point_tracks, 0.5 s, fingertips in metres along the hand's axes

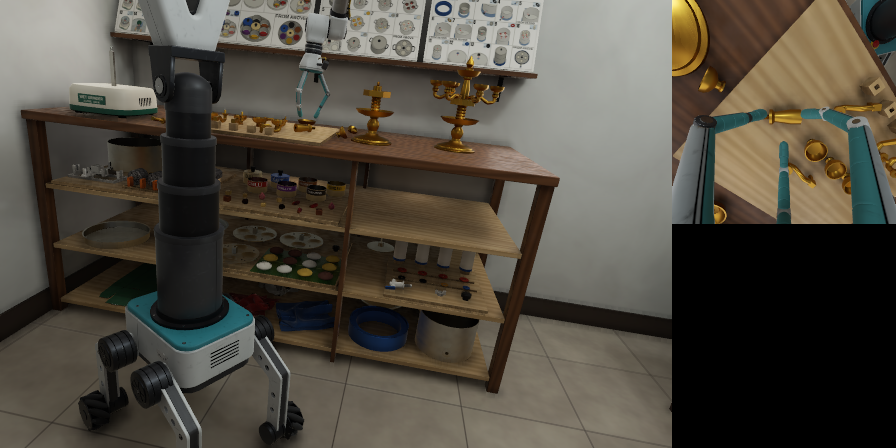R -110 -396 1522, -15 94 29, -98 -11 -16, 59, tips 0 -36 199, 31 18 200, -31 18 199. Base. Camera 1016, 10 -94 -33
0: (308.9, 78.0, 1.487)
1: (315.4, 114.4, 1.528)
2: (293.6, 111.2, 1.515)
3 thumb: (0.000, -0.036, 0.199)
4 index: (0.031, 0.018, 0.200)
5 middle: (-0.031, 0.018, 0.199)
base: (0.000, 0.000, 0.000)

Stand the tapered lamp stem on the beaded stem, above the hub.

0: (308.7, 80.6, 1.489)
1: (315.2, 117.0, 1.531)
2: (293.3, 113.7, 1.518)
4 index: (0.031, 0.019, 0.199)
